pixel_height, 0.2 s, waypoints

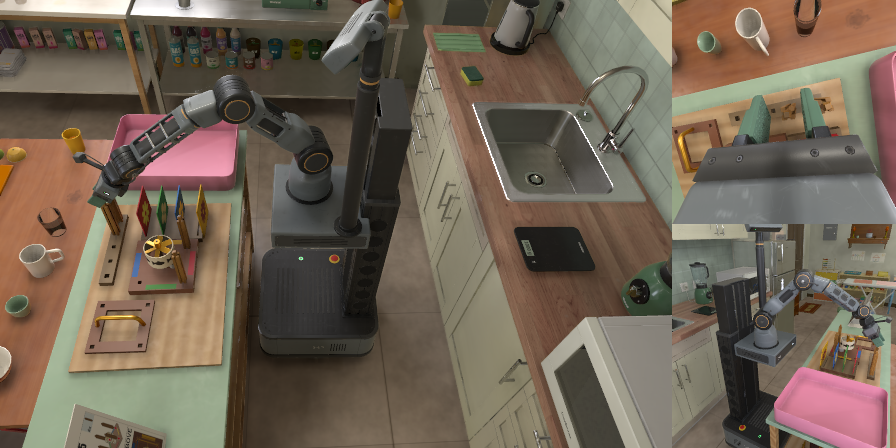R -613 1129 971, -64 77 -1, -1 1 100, 40. Base. Camera 1336, 6 78 62, 100 -7 0

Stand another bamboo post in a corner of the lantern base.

R098196202500500500500 B500500500
